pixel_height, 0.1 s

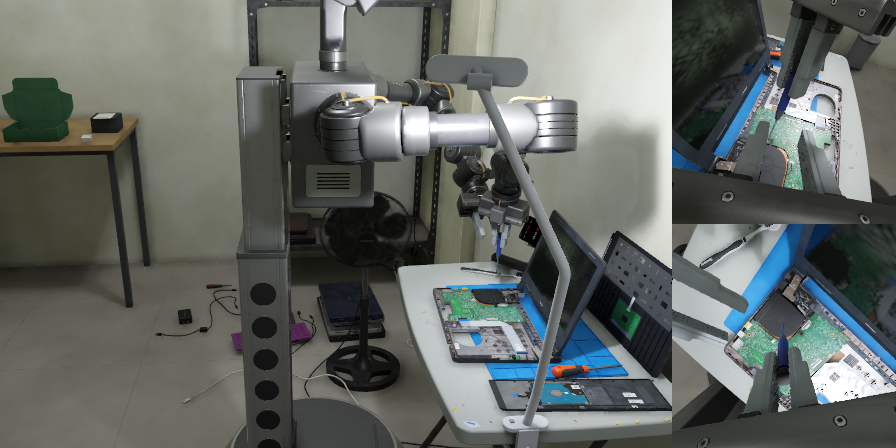R 410 610 1472, 4 98 21, 82 9 -57, 11. L 400 618 1542, 12 53 -84, -99 1 -14, 30. Base. Camera 803, 0 36 93, 100 -1 0

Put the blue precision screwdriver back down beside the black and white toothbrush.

R496232210512487494489 L487221210506507502503 B500500500
